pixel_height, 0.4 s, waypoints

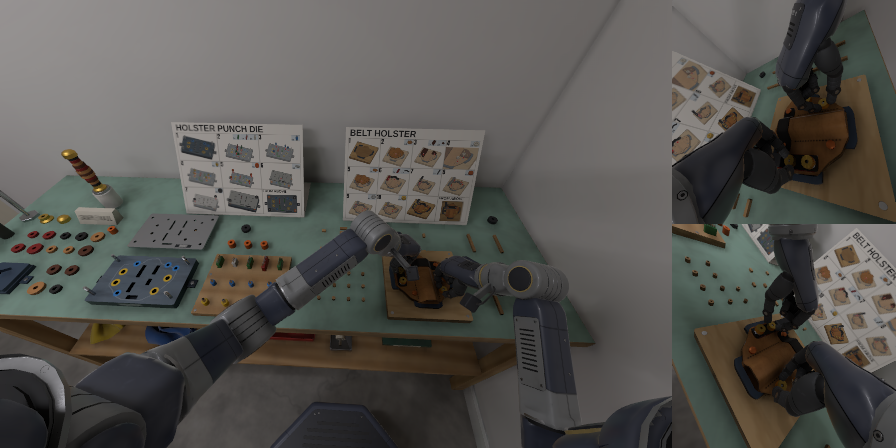R 277 594 306, 0 100 -1, -44 1 90, 2, tips 18 36 123, 16 61 124, 7 44 70, -10 41 62, -21 40 56. L 174 589 367, 0 100 0, -86 0 -52, 2, tips 13 -34 123, 16 -60 124, 6 -43 70, -10 -40 62, -21 -40 56. Base. Head 3 48. Camera 639, 0 74 67, 100 0 0

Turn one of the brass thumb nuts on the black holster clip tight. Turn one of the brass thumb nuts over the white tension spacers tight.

R442287047501594500498t499515495i501488496m500500495r500501496l500500497 L399267050499590500498t504483494i502512496m500500495r500500496l500499497 B500500500 E501500
